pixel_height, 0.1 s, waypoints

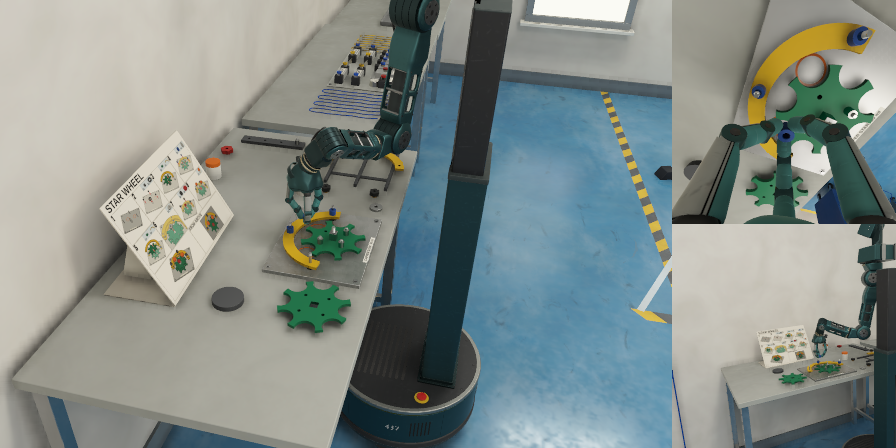R -62 950 1454, 0 100 1, 94 0 -33, 13, tips 0 -11 152, 12 7 152, -16 9 152. Base. Camera 1053, 1 56 83, 100 -2 0

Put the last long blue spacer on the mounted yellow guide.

R308235101499487499488t500512494i484493491m518490490
